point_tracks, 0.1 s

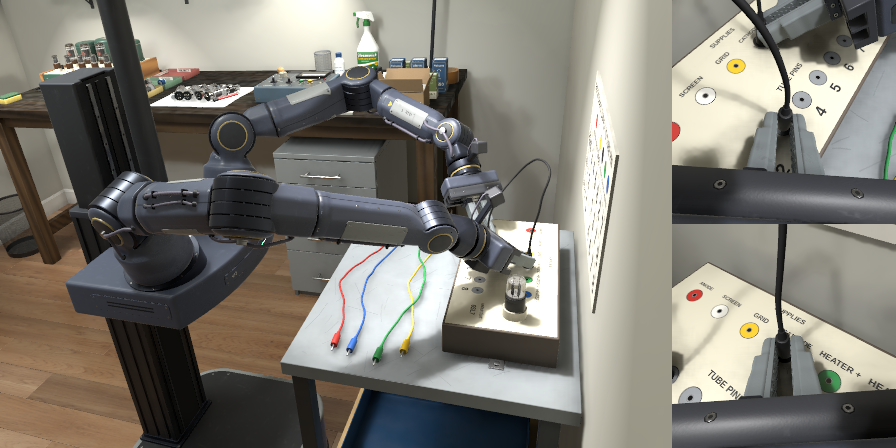R 343 64 1049, 83 26 49, 36 41 -84, 11. L 299 14 1148, 21 90 -38, -98 17 -14, 11. Base. Camera 1492, -9 -88 -47
0: (476.4, 241.7, 0.990)
1: (517.7, 254.1, 1.061)
2: (528.5, 262.0, 1.036)
10: (466.6, 177.8, 1.193)
11: (477.1, 231.4, 1.145)
12: (491.7, 228.8, 1.150)
base: (0.000, 0.000, 0.000)

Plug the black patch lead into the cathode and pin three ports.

0: (476.6, 241.9, 0.990)
1: (515.5, 253.7, 1.067)
2: (530.1, 264.5, 1.032)
10: (467.0, 177.9, 1.192)
11: (474.7, 232.4, 1.145)
12: (494.4, 228.8, 1.151)
